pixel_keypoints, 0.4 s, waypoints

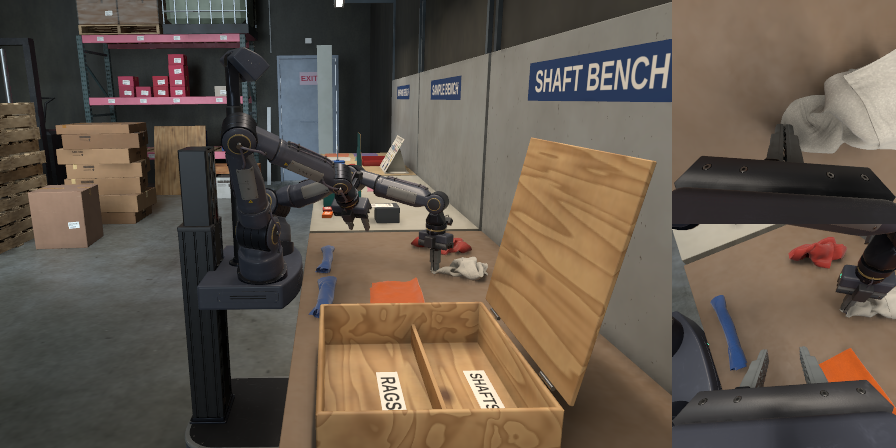R 73 7 1669, 28 61 75, 91 9 -41, 44. L 336 146 1785, 1 97 23, 71 15 -68, 2. Base. Camera 1374, -1 -97 -23

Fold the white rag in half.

R512466501513499502531502502 L598508499600560500595558500 B500500500
